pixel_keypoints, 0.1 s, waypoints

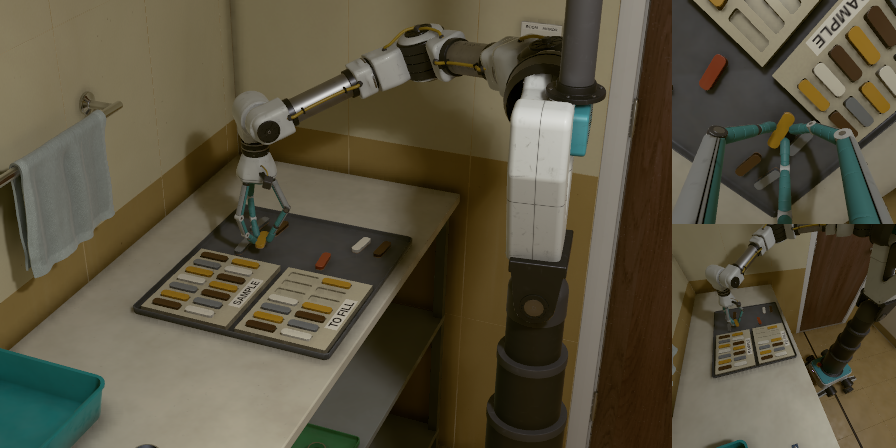R -166 28 2316, 0 88 48, -99 -8 15, 19, tips 0 -20 199, 11 8 198, -11 8 198. Base. Camera 1188, -1 -88 -48

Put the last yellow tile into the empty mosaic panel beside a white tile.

R430458474438533477426535472t500506498i497497498m503496499 B500500500
